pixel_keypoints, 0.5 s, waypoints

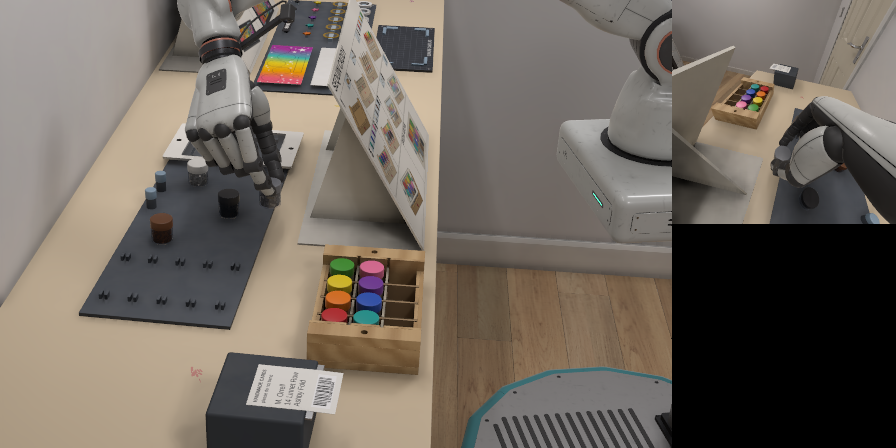R -98 -66 1681, 39 85 35, -20 45 -87, 14, tips 21 42 176, 22 90 178, 10 63 89, -14 60 80, -31 60 72. Base. Camera 859, 2 -87 -49

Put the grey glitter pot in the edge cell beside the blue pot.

R442365433478469436478478442t502512497i502489497m500500500r499502499l501499501 B500500500
